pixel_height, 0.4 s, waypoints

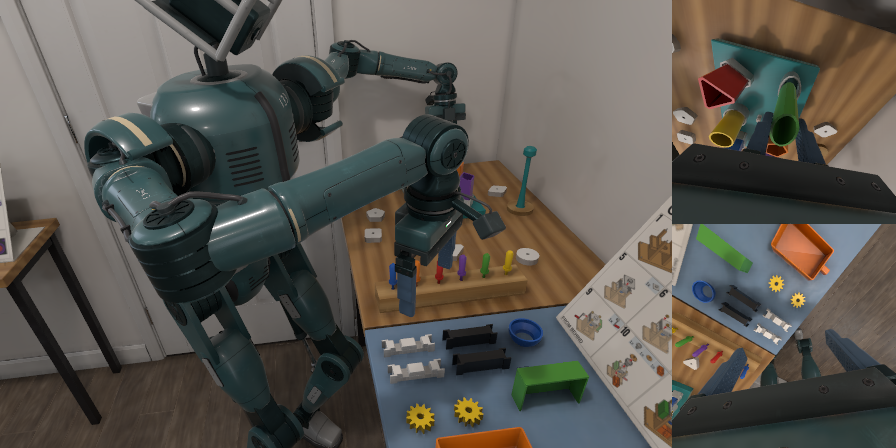R 101 410 481, 0 100 0, -59 0 -81, 110. L 300 528 1257, 2 97 -23, 99 0 11, 32. Base. Camera 660, -4 53 85, 100 7 0

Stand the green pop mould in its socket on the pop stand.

L446146126500502501468 B500500500
